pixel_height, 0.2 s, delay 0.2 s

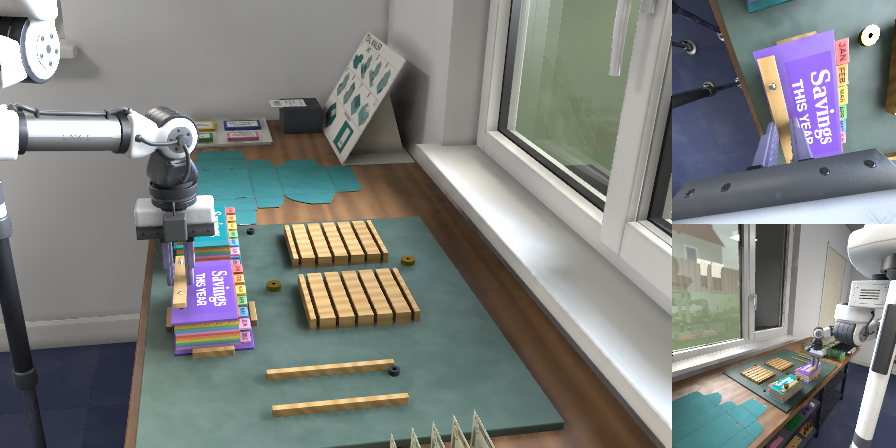R -226 531 1005, 0 100 0, 99 0 17, 17. Base. Camera 627, 1 40 92, 100 -2 0

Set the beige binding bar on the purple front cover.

R180280086500500500484 B500500500
